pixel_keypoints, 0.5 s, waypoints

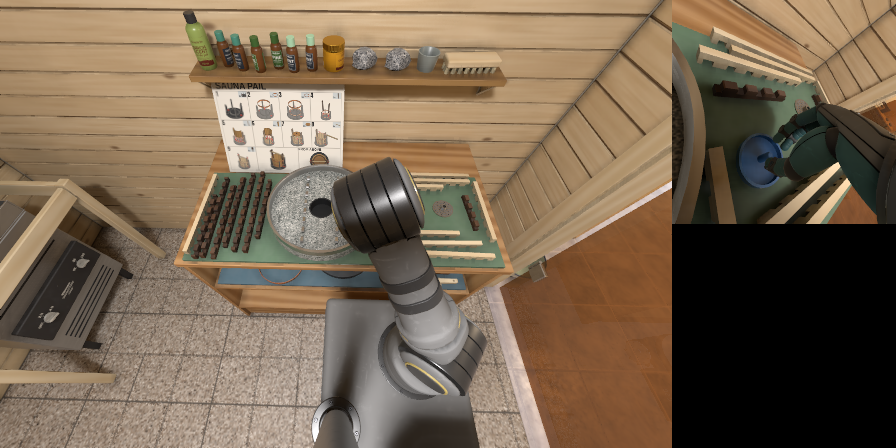R 196 -14 787, 0 53 85, 81 -49 31, 19, tips 13 23 104, 20 55 105, 5 55 105. Base. Head 2 58. Camera 719, 0 -53 -85

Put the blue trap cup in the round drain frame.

R570463525558501523565493520t499500500i500500500m500500500 B501499500
